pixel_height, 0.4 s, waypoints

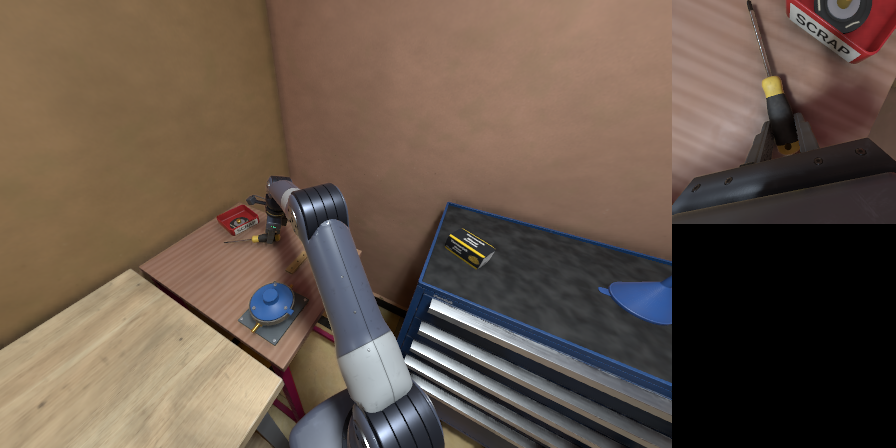R -242 590 637, -31 95 3, -14 -8 99, 31. Base. Camera 612, 0 64 77, 100 0 0

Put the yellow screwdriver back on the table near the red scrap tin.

R270236019500500500498 B500500500
